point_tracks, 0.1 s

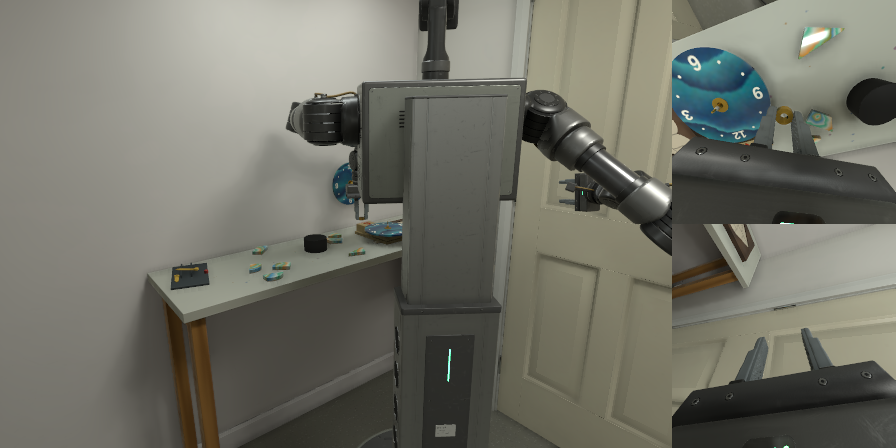R 713 -101 1336, -17 -9 98, -6 -99 -10, 48. L 95 -29 1595, 2 97 26, -99 5 -11, 22. Base. Camera 504, -2 -96 -26
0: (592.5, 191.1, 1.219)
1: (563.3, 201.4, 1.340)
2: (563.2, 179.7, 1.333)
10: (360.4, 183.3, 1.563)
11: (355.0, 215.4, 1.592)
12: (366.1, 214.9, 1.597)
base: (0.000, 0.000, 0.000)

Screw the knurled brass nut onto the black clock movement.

0: (592.6, 191.0, 1.218)
1: (563.4, 201.4, 1.339)
2: (563.3, 179.7, 1.333)
10: (374.8, 181.7, 1.584)
11: (372.0, 213.3, 1.615)
12: (377.2, 213.0, 1.618)
